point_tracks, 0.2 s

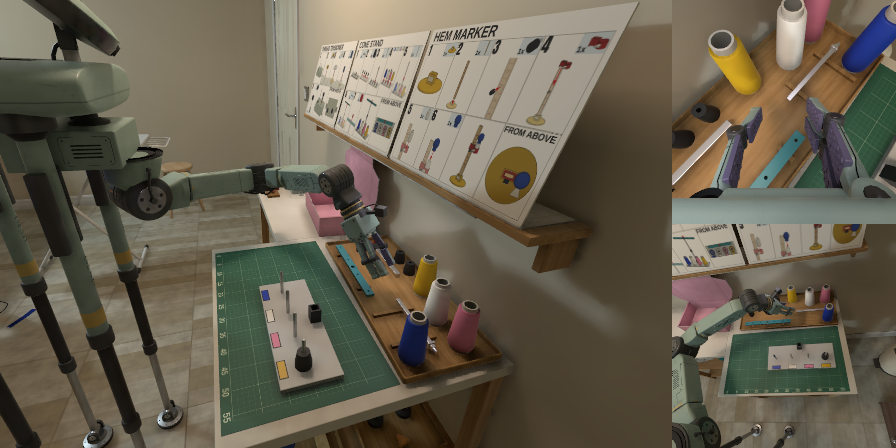R 121 104 840, 49 87 5, -53 34 -77, 56. Base. Camera 549, 4 -90 -43
0: (359.5, 222.9, 0.834)
1: (388.5, 257.5, 0.869)
2: (375.9, 270.5, 0.811)
base: (0.000, 0.000, 0.000)

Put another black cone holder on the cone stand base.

0: (369.1, 220.6, 0.870)
1: (396.9, 251.0, 0.916)
2: (390.0, 264.2, 0.852)
